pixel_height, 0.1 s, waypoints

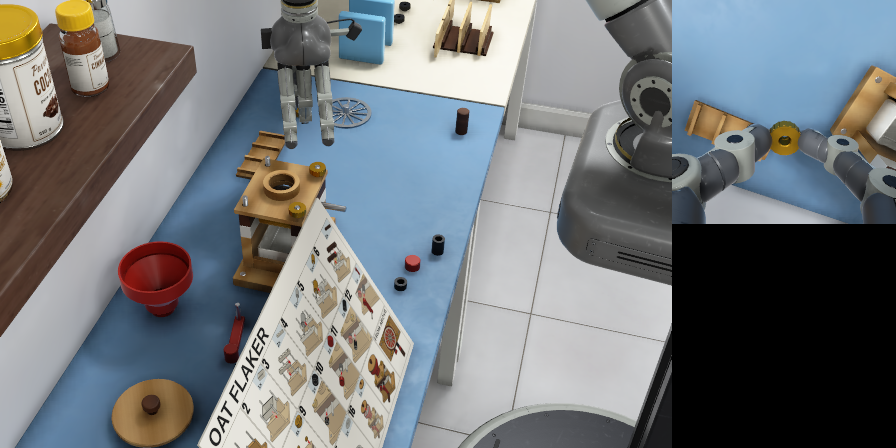R -63 934 1334, 1 100 -4, 11 -4 -99, 19, tips 0 -22 175, 30 126 155, 0 21 177, -30 126 155. Base. Camera 1098, 0 67 74, 100 1 0

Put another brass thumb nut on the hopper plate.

R282113204500457501486t500515494i500500500m500476490r500500500 B500500500
